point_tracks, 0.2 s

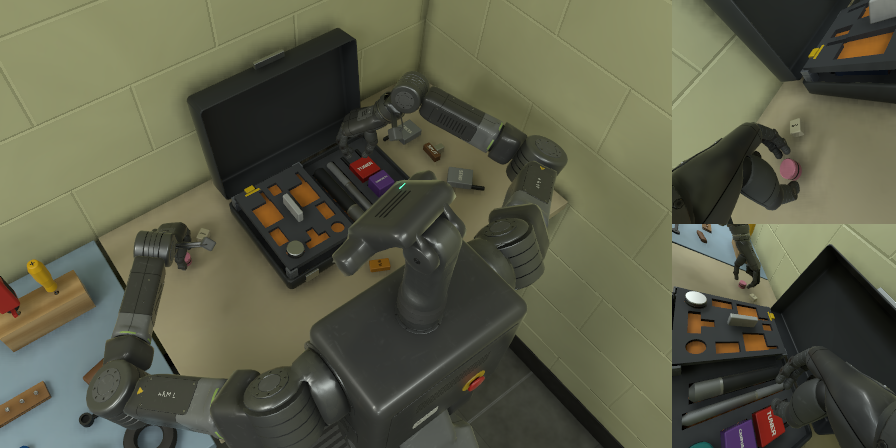R 51 -170 1475, 0 57 82, -99 -13 8, 20, tips 15 29 124, 23 65 125, 6 64 125, -10 40 66, -21 39 59. L -357 74 1454, 0 57 82, 10 82 -57, 40, tips 15 -20 124, 24 -74 125, 6 -76 125, -10 -40 66, -22 -39 60. Base. Camera 1268, 0 -57 -82
0: (358.1, 115.7, 1.377)
1: (364.6, 152.5, 1.474)
2: (348.0, 150.5, 1.477)
3: (0.015, 0.029, 0.124)
4: (0.023, 0.065, 0.125)
5: (0.006, 0.064, 0.125)
6: (-0.010, 0.040, 0.066)
7: (-0.021, 0.039, 0.059)
10: (172.0, 225.6, 1.355)
11: (182.4, 265.7, 1.437)
12: (183.4, 244.0, 1.471)
13: (0.015, -0.020, 0.124)
14: (0.024, -0.074, 0.125)
15: (0.006, -0.076, 0.125)
16: (-0.010, -0.040, 0.066)
17: (-0.022, -0.039, 0.060)
base: (0.000, 0.000, 0.000)

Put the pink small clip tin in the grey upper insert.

0: (358.1, 115.7, 1.377)
1: (364.7, 152.6, 1.474)
2: (348.0, 150.5, 1.477)
3: (0.015, 0.030, 0.124)
7: (-0.021, 0.039, 0.060)
10: (172.4, 227.0, 1.358)
11: (183.3, 265.4, 1.442)
12: (184.1, 245.9, 1.473)
13: (0.015, -0.023, 0.124)
14: (0.024, -0.070, 0.125)
15: (0.006, -0.072, 0.125)
17: (-0.021, -0.039, 0.060)
